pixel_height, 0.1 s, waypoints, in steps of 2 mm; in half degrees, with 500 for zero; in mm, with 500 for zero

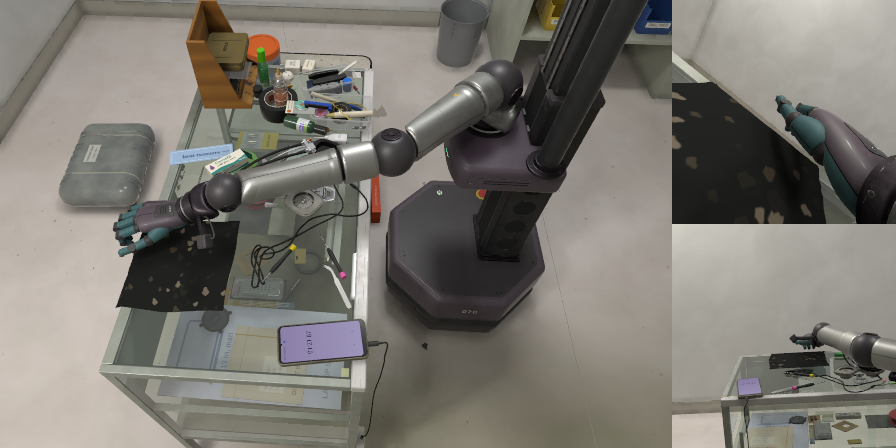R -411 894 583, -44 89 -7, -89 -45 -11, 0, tips 64 96 79, 23 80 105, 5 84 111, -13 78 106, -32 68 91. Camera 1631, 0 81 58, 100 0 0

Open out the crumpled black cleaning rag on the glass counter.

R147252356t500500500i500500500m500500500r500500500l500500501
